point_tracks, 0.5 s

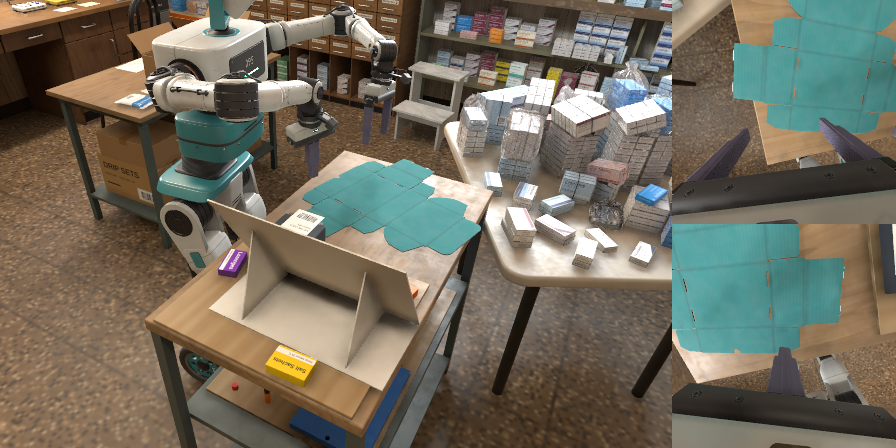R -66 -151 1456, 2 73 68, -81 41 -42, 0. L 126 -285 1611, -7 88 47, -48 38 -79, 128. Base. Camera 811, 3 -81 -58
0: (310.2, 135.6, 1.374)
1: (315.1, 169.7, 1.460)
2: (309.4, 172.2, 1.451)
10: (378.6, 96.9, 1.555)
11: (364.2, 139.9, 1.553)
12: (383.6, 129.0, 1.670)
base: (0.000, 0.000, 0.000)

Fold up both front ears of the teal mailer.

0: (310.3, 141.9, 1.386)
1: (315.2, 175.3, 1.472)
2: (309.4, 177.8, 1.463)
10: (377.6, 106.8, 1.573)
11: (366.2, 147.7, 1.586)
12: (380.3, 139.3, 1.671)
